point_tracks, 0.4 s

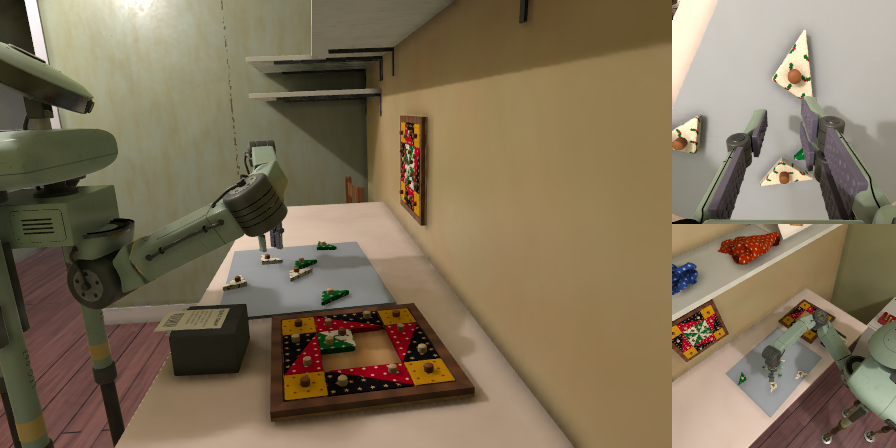R -183 53 1227, 4 97 25, 73 -20 65, 32. Base. Camera 426, -4 -97 -25
0: (265.1, 199.6, 1.198)
1: (260.7, 244.5, 1.210)
2: (276.5, 240.2, 1.244)
base: (0.000, 0.000, 0.000)

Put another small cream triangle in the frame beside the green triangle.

0: (261.8, 201.3, 1.232)
1: (257.7, 244.9, 1.245)
2: (273.1, 240.6, 1.279)
